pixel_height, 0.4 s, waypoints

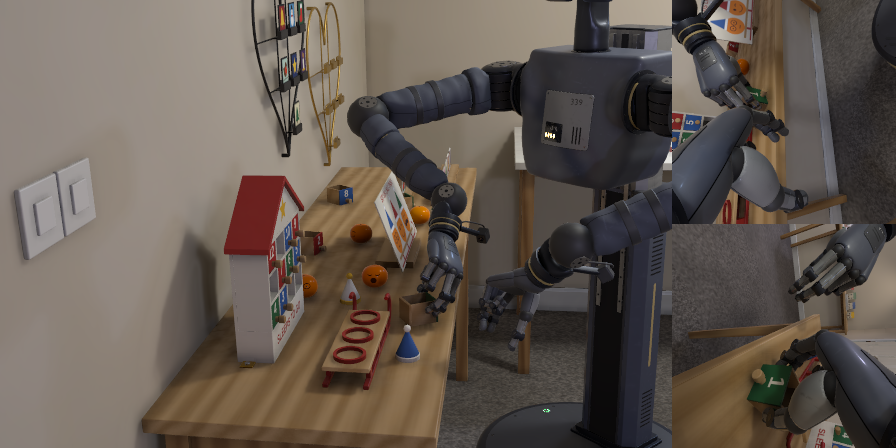R 152 634 1546, -53 82 -19, 33 0 -94, 49, tips 15 10 125, 23 73 126, 6 75 126, -10 40 66, -22 39 60. L 263 631 1388, -40 91 -14, 33 0 -94, 72, tips 15 -3 124, 24 -90 126, 6 -90 126, -10 -40 66, -21 -39 59. Base. Camera 667, -1 29 96, 100 4 0

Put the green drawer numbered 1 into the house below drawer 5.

R431290060500500500482t501521497i499492498m500490497r500500496l501501497 L499332036500500500501t500500500i500500500m500500500l499500500
